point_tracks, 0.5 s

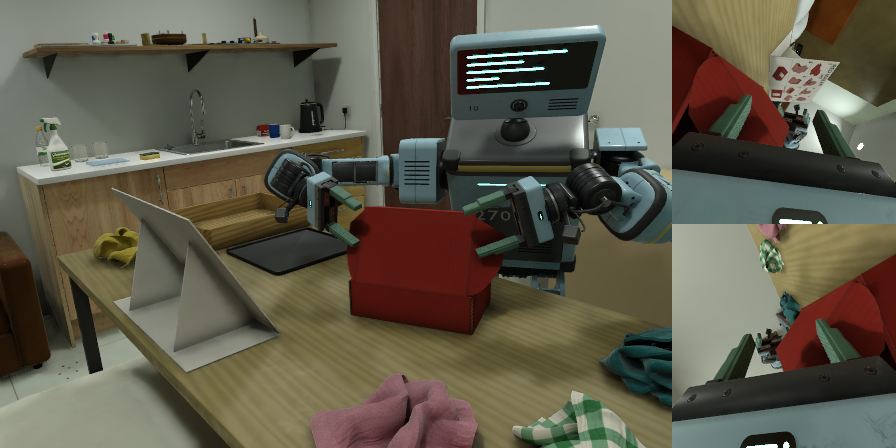R 34 -1 1045, 65 48 -59, -2 79 61, 80. L 252 13 939, -93 35 15, -38 -82 -43, 81. Base. Camera 475, -6 -96 -27
0: (314.4, 195.7, 1.116)
1: (353.3, 202.0, 1.014)
2: (351.4, 241.9, 1.076)
10: (542.0, 206.1, 0.922)
11: (468.2, 206.4, 0.918)
12: (483.3, 252.6, 0.961)
base: (0.000, 0.000, 0.000)

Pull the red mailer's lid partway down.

0: (315.8, 217.9, 1.141)
1: (366.7, 209.8, 1.066)
2: (359.3, 256.4, 1.096)
10: (544.3, 231.6, 0.941)
11: (471.4, 213.6, 0.974)
12: (480.1, 266.6, 0.987)
